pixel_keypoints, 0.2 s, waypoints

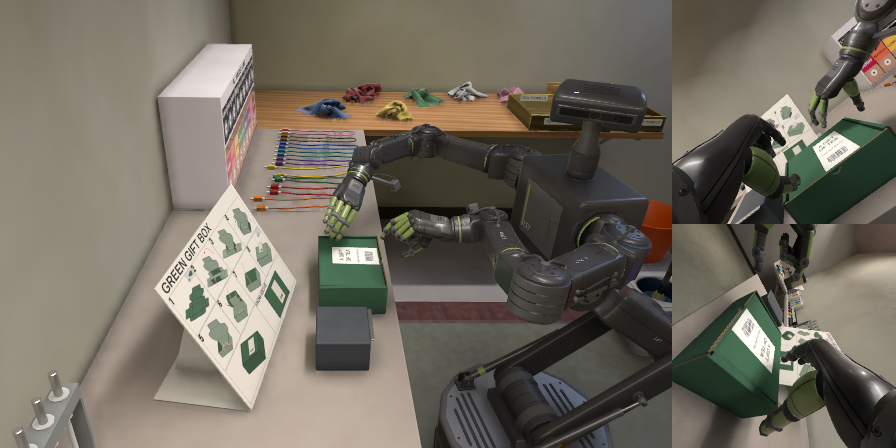R 2 17 1405, -49 85 17, 1 20 -98, 96, tips 15 -12 123, 21 92 128, 4 106 125, -13 107 122, -28 104 102. L 137 48 1267, -70 60 39, 71 66 25, 31, tips 15 -15 124, 15 -79 125, 7 -44 74, -10 -40 66, -22 -40 59. Base. Camera 804, 2 -87 -49

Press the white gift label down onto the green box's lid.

R523442491503498487503511500t500512501i500496498m500488500r500488500l501491504 L595482461569547467549524470t500500500i500500500m500501499r500500500l500500500 B500500500
